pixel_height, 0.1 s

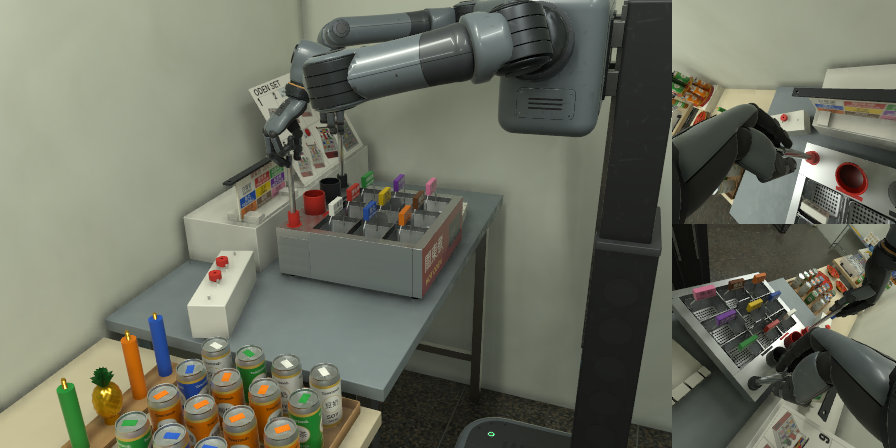R -14 447 1637, 4 98 22, -17 22 -96, 12, tips 17 32 123, 25 61 124, 6 60 124, -13 40 66. L -126 446 1393, 21 97 9, 89 -23 40, 14, tips 17 -31 124, 25 -63 125, 6 -61 125, -13 -40 66. Base. Camera 741, -2 40 91, 100 5 0

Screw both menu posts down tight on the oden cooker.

R339126294500464500496t500503500i500501500m500496500r500500500 L290156296499459500495t500494500i500501500m500498501r500500500 B500500500
